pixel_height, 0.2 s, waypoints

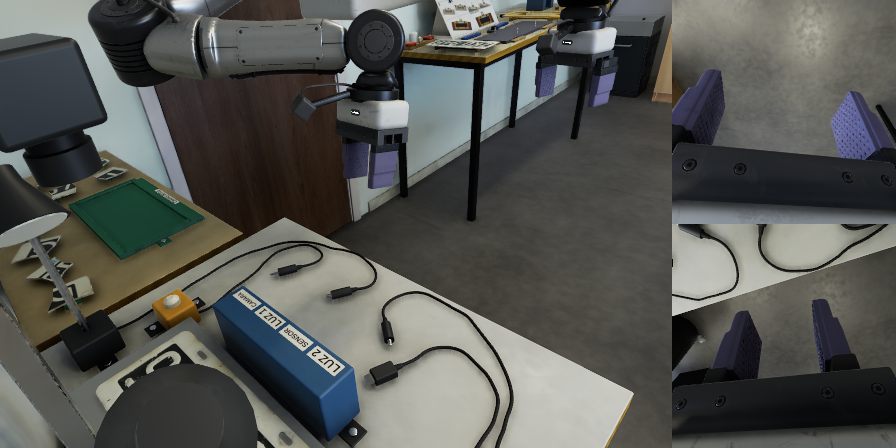R 13 275 565, -14 97 -18, -58 7 81, 46. L 381 262 768, -2 100 -6, -47 5 88, 94. Camera 434, -6 53 85, 99 12 0

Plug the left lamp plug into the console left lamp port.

R376194151493466511500 L569092172
